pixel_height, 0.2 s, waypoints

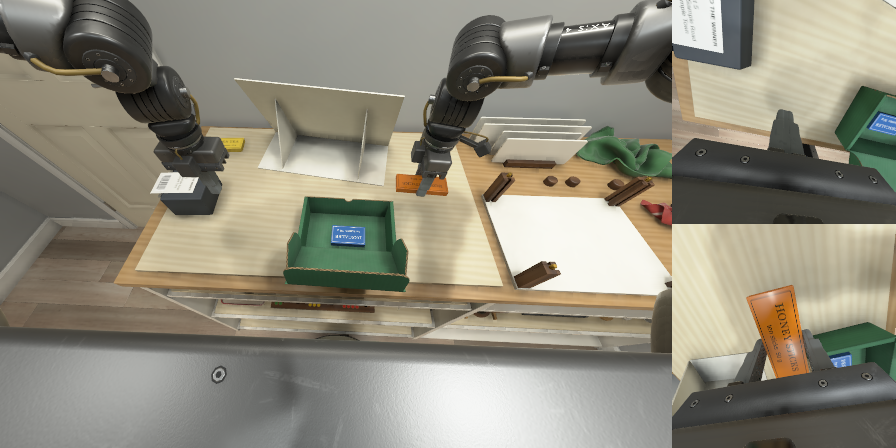R 214 448 409, 0 100 1, -12 1 -99, 49. L -273 407 357, 0 100 0, 100 0 -3, 0. Base. Head 2 57. Camera 580, 0 84 54, 100 0 0

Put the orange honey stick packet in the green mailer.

R401191138499497500497 L214186173500500500501 B500500500
